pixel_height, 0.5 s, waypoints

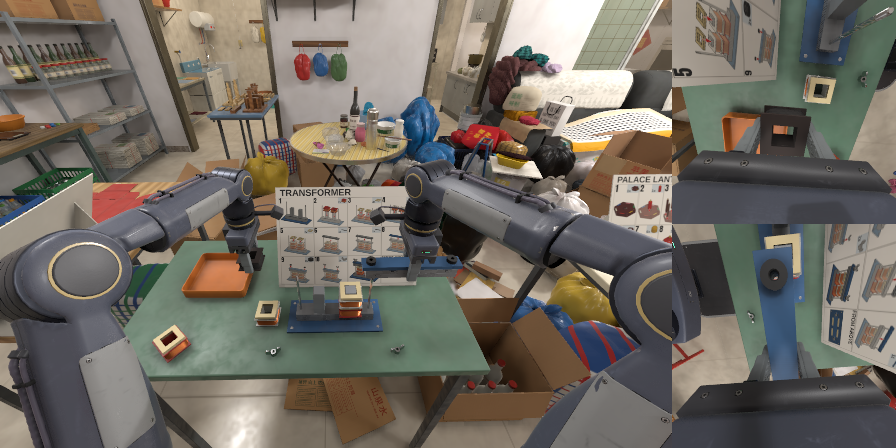R 168 434 410, 0 100 0, -2 0 100, 32. L -223 482 491, 0 100 0, 2 0 -100, 57. Base. Camera 627, 0 60 80, 100 0 0

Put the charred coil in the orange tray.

R409267198500500500488 L220265070501500500488 B500500500
